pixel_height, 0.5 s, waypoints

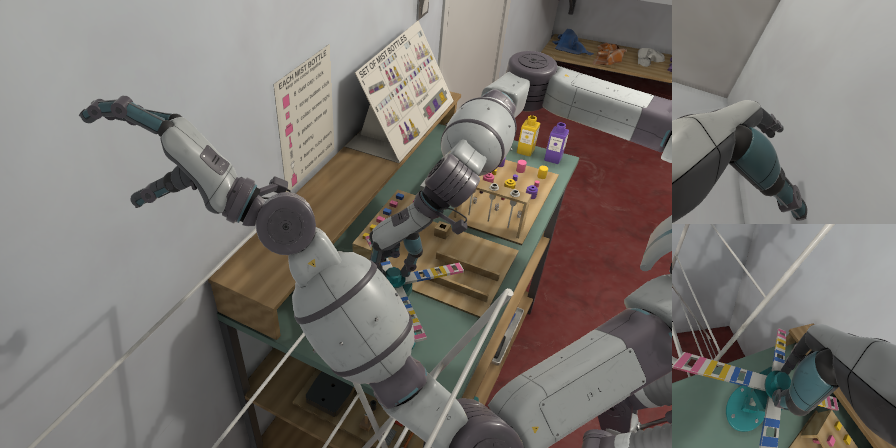R 94 928 910, 1 100 -1, -100 1 -4, 15, tips 22 33 153, 23 83 155, 9 54 80. L -319 456 685, -97 18 16, 17 98 -10, 119, tips 21 14 152, 30 -130 154, 6 -130 154. Camera 1158, -2 65 76, 100 4 0

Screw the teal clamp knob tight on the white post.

R393269231502620500486t502518495i502480494m500500499 L121156702i500500500m500500500
